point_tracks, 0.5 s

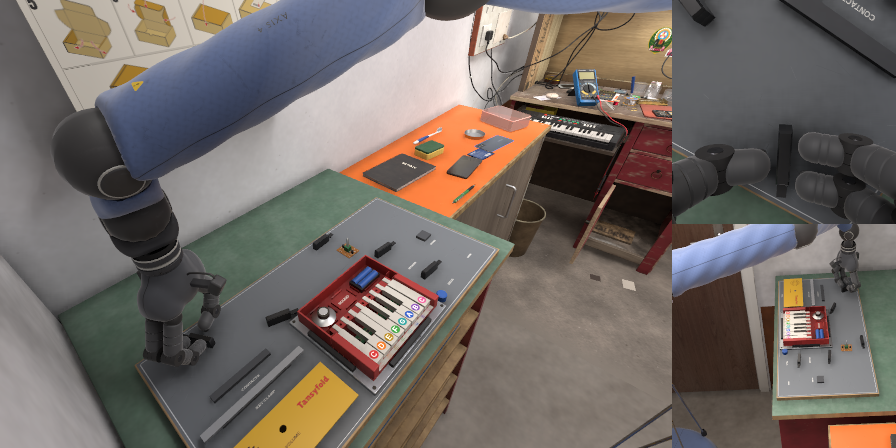R -232 193 573, 5 80 60, -25 60 -76, 18, tips 0 -21 158, 15 19 160, -15 19 160. Camera 524, -4 -80 -60
0: (174.7, 288.6, 0.501)
1: (204.7, 327.1, 0.588)
2: (192.2, 346.1, 0.559)
3: (0.000, -0.021, 0.158)
4: (0.015, 0.019, 0.160)
5: (-0.015, 0.019, 0.160)

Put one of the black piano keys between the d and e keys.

0: (175.0, 289.5, 0.501)
1: (203.1, 330.4, 0.584)
2: (194.2, 344.0, 0.563)
3: (0.000, -0.016, 0.159)
4: (0.015, 0.014, 0.160)
5: (-0.015, 0.013, 0.160)
